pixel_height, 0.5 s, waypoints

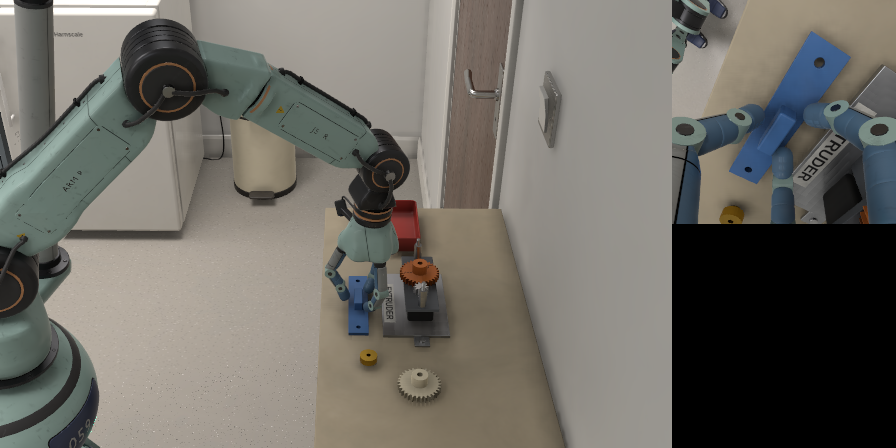R 40 868 1103, -9 100 1, 100 9 -2, 36, tips 0 -26 147, 23 12 147, -23 12 146. Base. Camera 890, 0 55 83, 100 0 0

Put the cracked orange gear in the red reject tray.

R379259088505500477505t500497500i502502500m499502500 B500500500
